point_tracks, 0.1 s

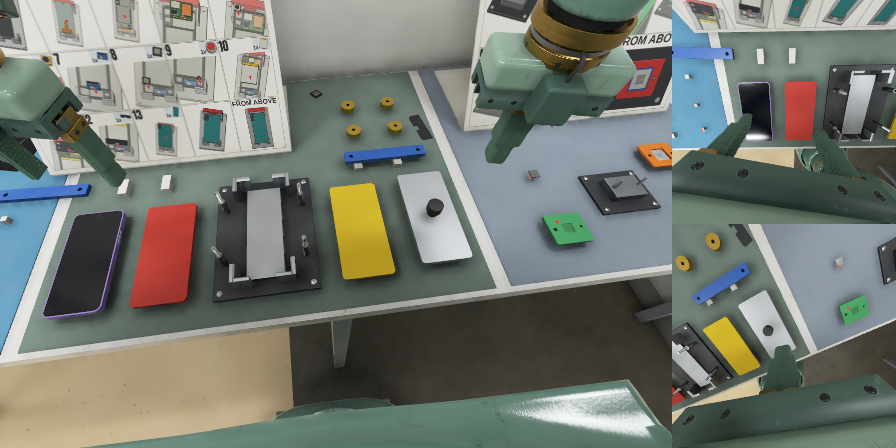R 188 -86 368, -1 51 86, 99 10 -5, 0. L -295 -60 353, 0 50 86, 99 9 -6, 86. Base. Camera 1257, 0 -51 -86
0: (560.8, 48.1, 0.264)
1: (487.9, 148.8, 0.368)
2: (505.4, 150.2, 0.367)
10: (-39.1, 69.9, 0.249)
11: (116.5, 173.0, 0.350)
12: (26.5, 165.2, 0.356)
base: (0.000, 0.000, 0.000)

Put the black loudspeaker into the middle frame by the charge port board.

0: (558.4, 47.7, 0.263)
1: (486.2, 148.7, 0.367)
2: (504.1, 150.1, 0.366)
10: (-41.9, 70.9, 0.249)
11: (114.7, 173.5, 0.350)
12: (25.0, 165.9, 0.356)
base: (0.002, -0.020, -0.009)
